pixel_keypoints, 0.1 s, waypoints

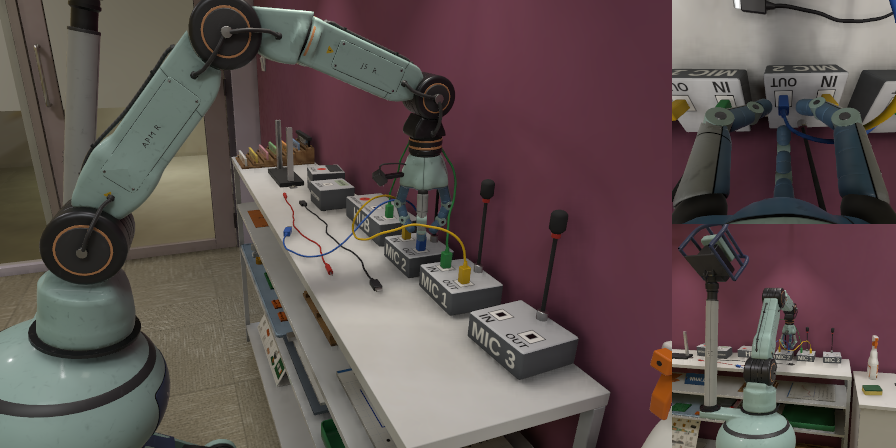R 166 8 922, 4 92 40, 20 -40 90, 32, tips 0 -24 147, 21 12 147, -21 11 147. Base. Camera 424, 0 -94 -35

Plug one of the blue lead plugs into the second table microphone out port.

R581387440578490445579476441t500502500i499499500m502500501 B500500500
